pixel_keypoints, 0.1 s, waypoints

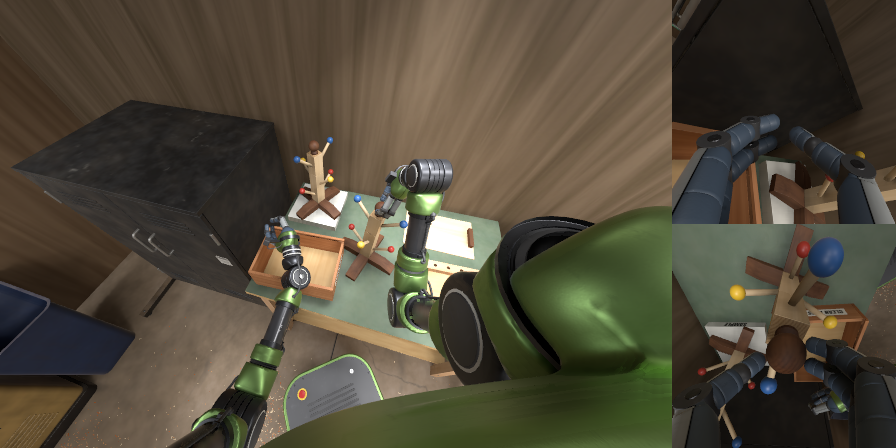R 148 -61 710, -30 46 84, -21 83 -52, 38, tips 0 -27 145, 12 29 146, -12 27 147. L -234 2 815, -62 -48 62, 42 -87 -25, 10, tips 0 14 145, 12 -13 147, -12 -14 147. Camera 882, 0 -60 -80

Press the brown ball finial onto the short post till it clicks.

R562433479547456490544482488t500499500i500500500m500502500 L451525500438492498434507501t500500500i500500499m500500500
